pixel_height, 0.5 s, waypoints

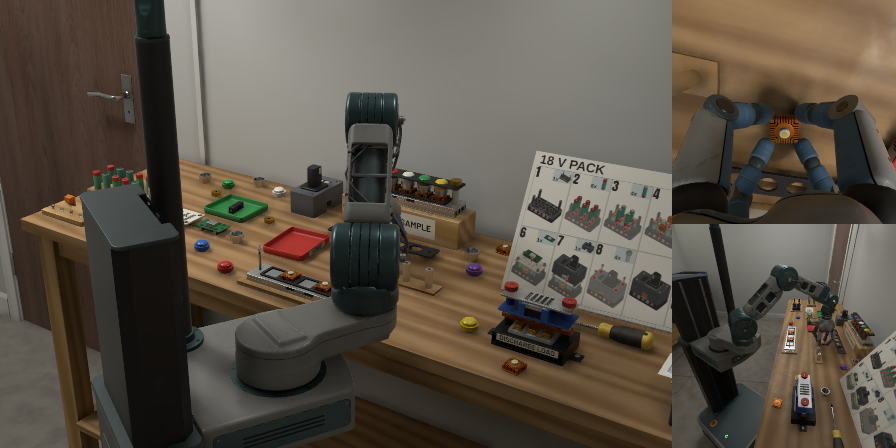R 84 851 1779, 0 100 0, -39 0 92, 42, tips 0 -30 157, 30 0 157, 0 31 157, -31 0 158. Base. Camera 875, 0 40 92, 100 0 0

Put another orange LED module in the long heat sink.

R353233084500500500486t500502499i494500498m500494498r506500498 B500500500
